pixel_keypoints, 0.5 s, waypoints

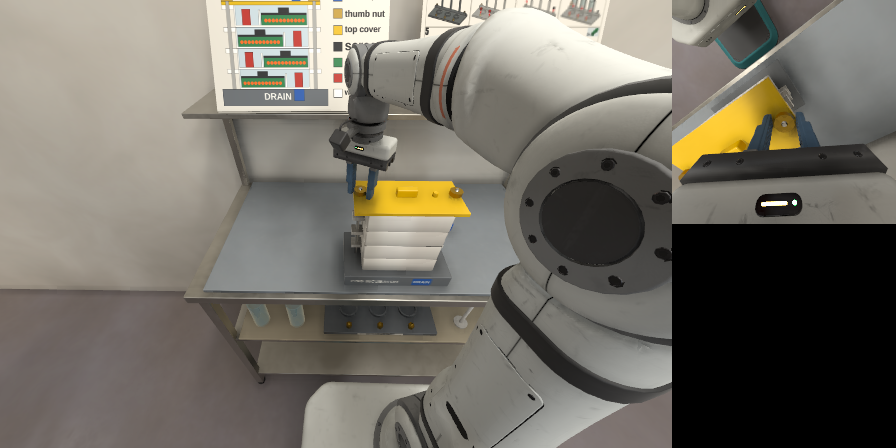R 54 -74 537, 0 73 68, -87 -34 36, 33. Base. Head 1 43. Camera 572, 0 -73 -68

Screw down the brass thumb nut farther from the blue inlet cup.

R527368499528449515519448484 B500500500
